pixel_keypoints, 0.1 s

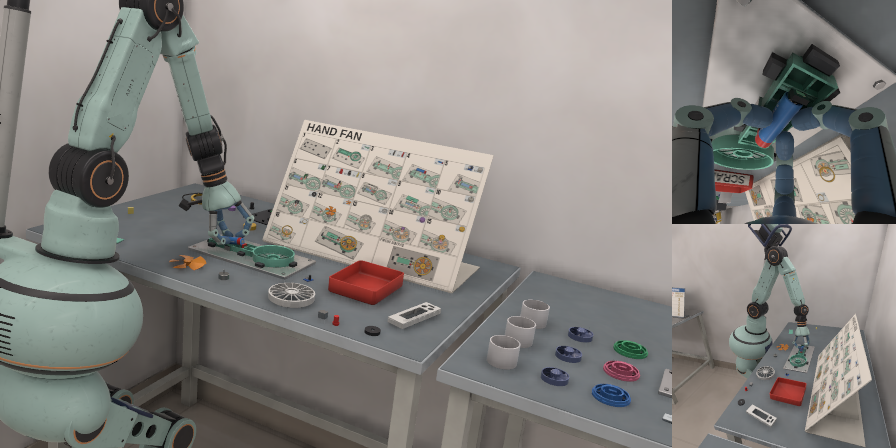R -255 40 1834, 23 93 29, 48 -37 80, 19, tips 0 -20 132, 13 9 132, -14 9 133. Base. Camera 646, 9 -95 -30

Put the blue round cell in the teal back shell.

R388455499393527502400520499t500502499i500497499m500498499 B500500500
